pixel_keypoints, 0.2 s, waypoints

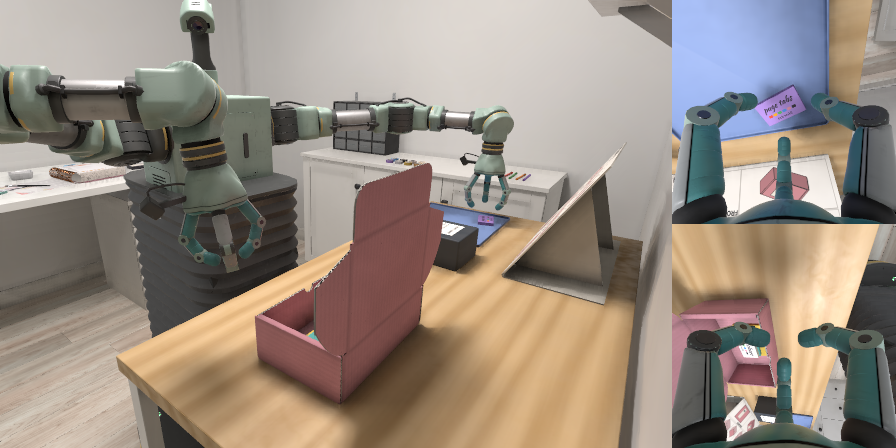R -156 59 591, 15 94 31, -32 -25 92, 35, tips 0 -25 133, 22 13 133, -22 13 133. L 454 -66 1205, -1 94 33, 35 -31 89, 69, tips 0 43 146, 36 -21 146, -37 -21 147. Base. Camera 396, 1 -94 -33

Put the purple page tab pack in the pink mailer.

R375443499396567503394550496t500499500i501501499m500500500 L652431506647483502647494509t500500500i500500500m501500500 B500500500
